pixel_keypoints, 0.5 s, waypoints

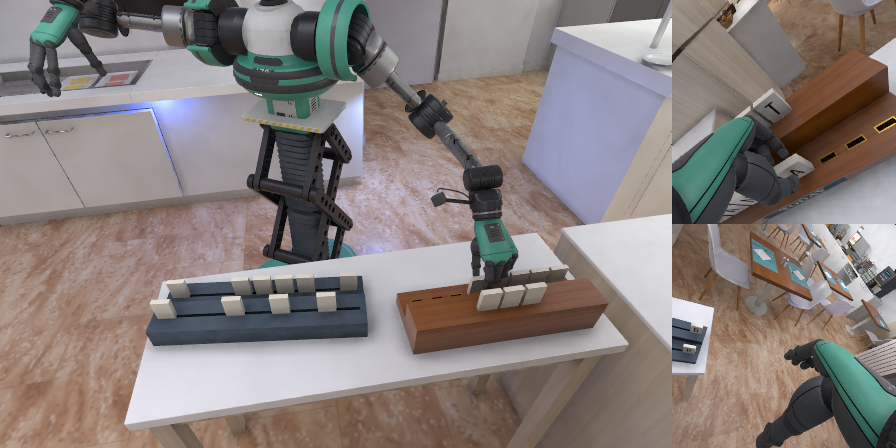R -539 -301 805, 4 76 64, -40 60 -69, 96, tips 15 -12 123, 21 106 124, 4 106 125, -13 107 122, -28 104 102. L 319 121 848, 4 78 62, -16 -61 78, 14, tips 15 -27 124, 15 -67 125, 6 -44 73, -10 -41 66, -21 -40 59. Base. Camera 731, -4 -77 -64

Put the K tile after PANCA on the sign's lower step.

R214190500 L630493464617550468623567468t500500500i500500500m500500501r500500500l500500500 B500500500
